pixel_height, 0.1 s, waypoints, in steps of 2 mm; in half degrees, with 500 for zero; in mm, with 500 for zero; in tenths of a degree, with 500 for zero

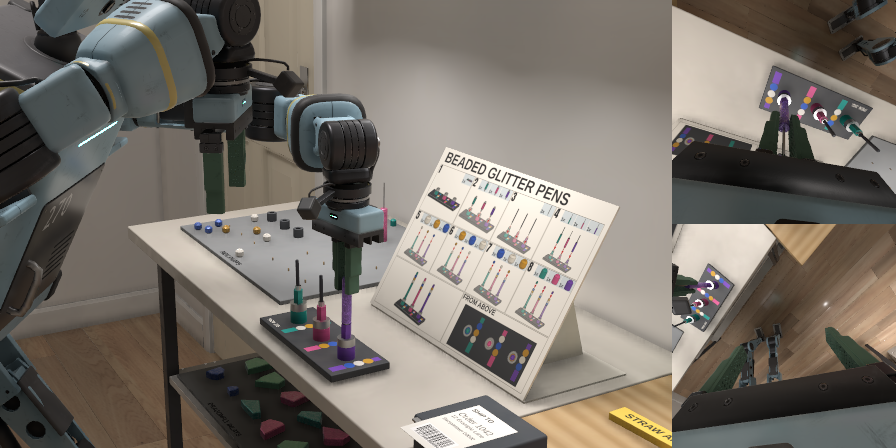R -132 321 1177, 0 100 0, -11 0 -99, 110. L 15 521 1388, -1 100 -1, -60 0 80, 14. Base. Camera 1454, 0 30 96, 100 0 0

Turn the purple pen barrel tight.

R226189567500500500500 L346282467500532499496 B499500500
